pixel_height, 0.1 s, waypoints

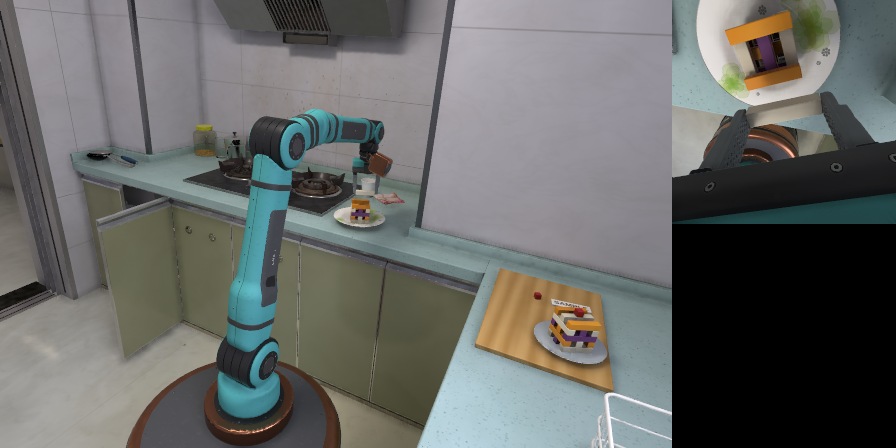R 142 500 1511, 0 100 -1, 100 0 -2, 72. Base. Camera 1030, 2 39 92, 100 -6 0

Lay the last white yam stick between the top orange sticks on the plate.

R360189516501499500498 B500500500
